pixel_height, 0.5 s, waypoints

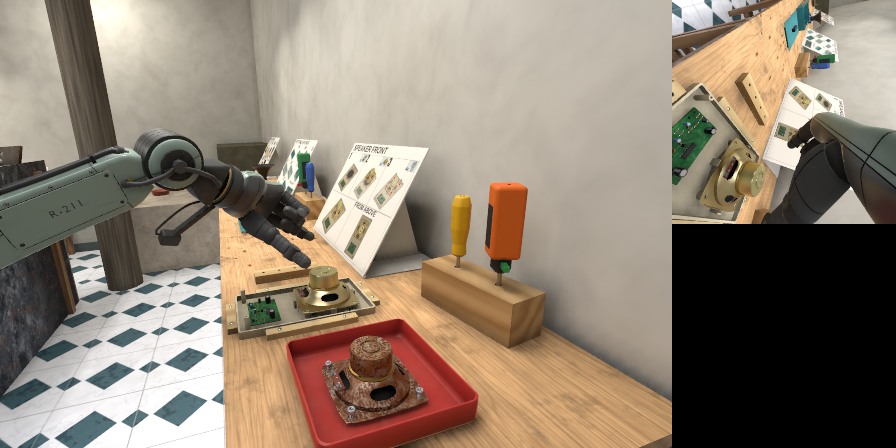R -62 197 592, 74 67 2, -1 -1 100, 82, tips 19 -13 147, 20 125 148, 8 53 90, -14 48 80. Base. Camera 310, -1 26 97, 100 4 0

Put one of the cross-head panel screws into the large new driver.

R304242118500500500499t500502500i499500500m500500500r501499500 B500500500
